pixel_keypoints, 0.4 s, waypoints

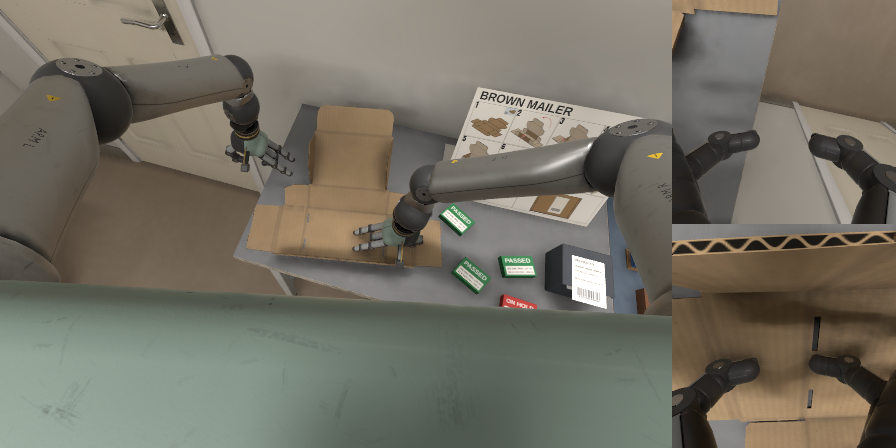R 158 55 875, -1 34 94, -100 -5 1, 40, tips 0 -29 129, 23 103 129, 0 28 131, -23 103 129. L -231 -173 898, -12 35 93, -99 -12 -8, 40, tips 0 30 129, 23 -102 130, 0 -28 131, -23 -103 129. Base. Head 3 66. Camera 823, 0 -41 -91

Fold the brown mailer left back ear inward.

R563510515567532513543529513t500501504i500499500m500501504r500500500 L416395528412428524430430525t500500500i500498498m500500500r500500500 B500500500 E499499
